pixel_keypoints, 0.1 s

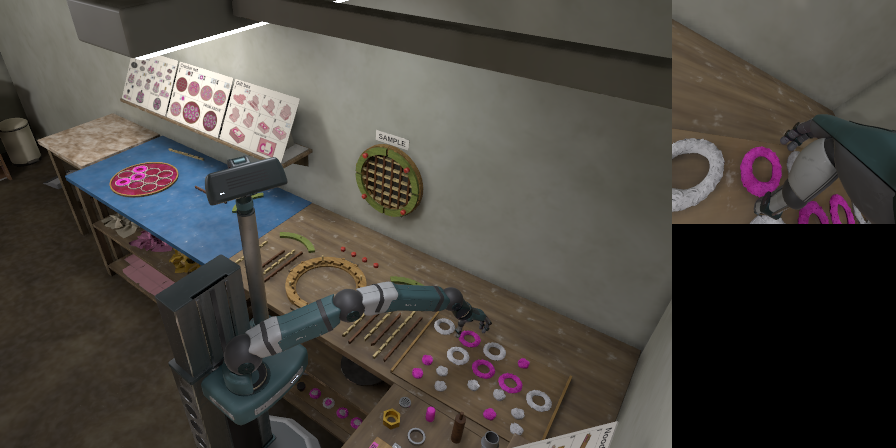R 478 381 1731, 1 81 59, 96 -18 23, 81, tips 15 -1 124, 24 95 125, 6 95 126. Base. Camera 1393, -1 -81 -59

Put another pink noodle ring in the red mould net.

R638627509619667508646656509t500500500i500500500m500500499 B500500500
